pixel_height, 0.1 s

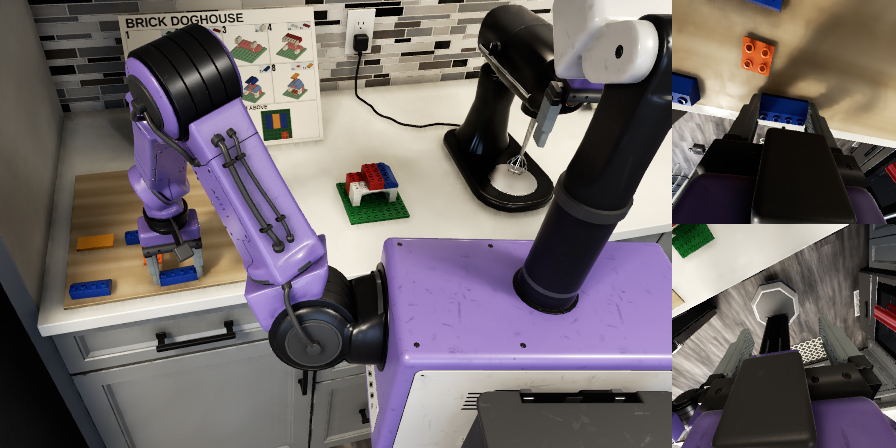R 392 469 701, 0 100 0, 100 0 4, 94. L -232 770 662, 0 100 0, 95 0 31, 63. Base. Camera 795, 5 69 72, 100 -7 0

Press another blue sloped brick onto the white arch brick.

R573136326 L177260048500497500490 B500500500
